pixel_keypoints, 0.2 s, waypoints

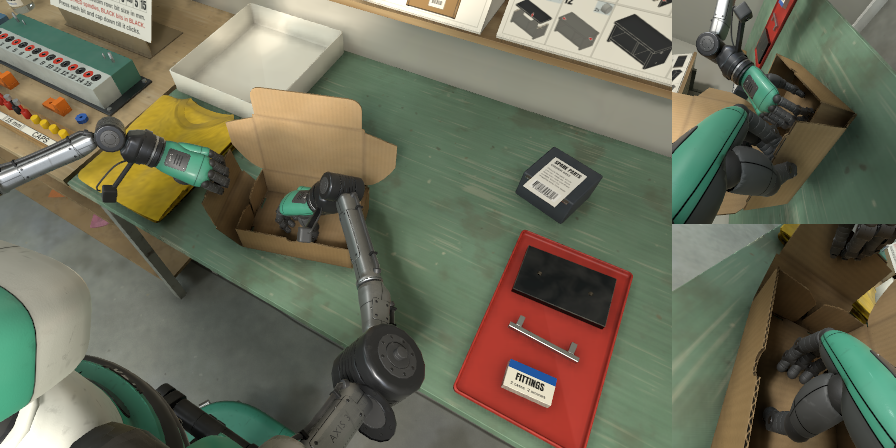R -77 16 983, 6 55 83, -87 -38 31, 42, tips 15 18 124, 21 76 125, 4 76 125, -13 77 121, -27 79 109. L -247 -77 938, 31 21 93, -90 -25 35, 0, tips 16 -42 124, 21 -54 125, 5 -53 125, -12 -51 122, -27 -51 109. Base. Camera 838, -6 -56 -83

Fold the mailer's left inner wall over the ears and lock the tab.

R457465508478523506452505508t500498500i500504501m500500501r500499500l500501500 L360417480384440487392445489t504460476i498523488m501510494r500506497l500500500 B500500500
